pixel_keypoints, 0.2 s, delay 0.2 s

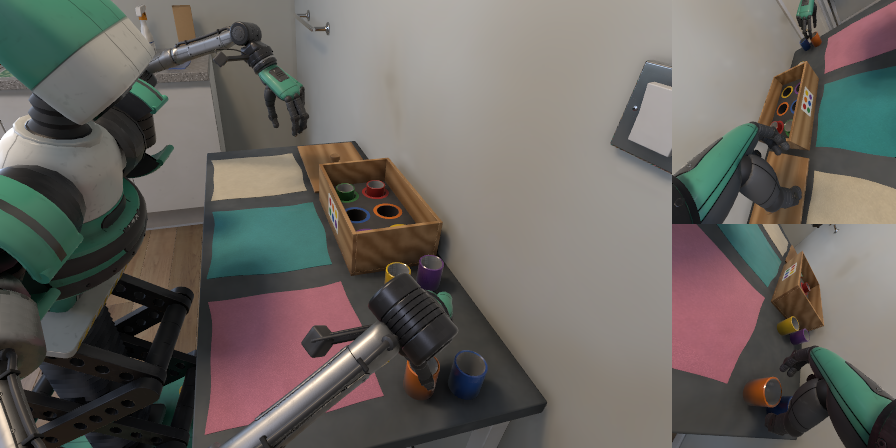R 120 181 542, 33 78 53, 2 -57 82, 64, tips 15 8 124, 24 86 125, 6 86 125, -10 40 66, -21 39 60. L -122 -240 962, 5 77 63, -80 -35 48, 54, tips 15 -12 124, 24 -81 125, 6 -81 125, -10 -41 66, -21 -40 59. Base. Camera 1312, 2 -82 -56

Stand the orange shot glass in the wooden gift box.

R562623525588750520578669524t500500500i500500500m500500500r500500500l500500499 L443279500438347502462358498t500501500i500500500m500500500r500500500l500500499
